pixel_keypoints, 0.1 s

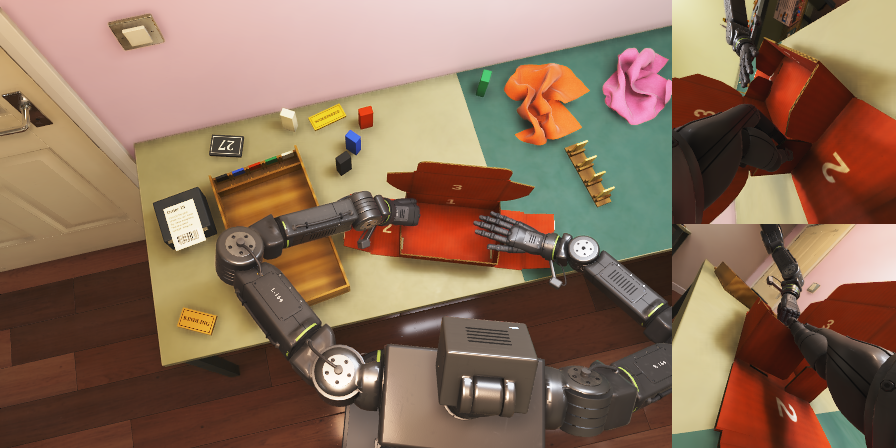R 392 46 1470, -48 5 88, -80 -43 -41, 24, tips 46 88 62, 22 121 81, 3 129 86, -14 121 82, -34 103 72. L 170 -19 1482, 10 -7 99, -99 -10 9, 0, tips 10 -35 103, 14 -43 105, 6 -38 53, -9 -36 47, -18 -35 43. Base. Camera 1448, -5 -31 -95

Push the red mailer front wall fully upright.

R694515514663532511649517510t501498502i500500500r500500501l500501498 L568494506561488506572491505t510463474i510539468m500500500r500501500l500500500 B500500500
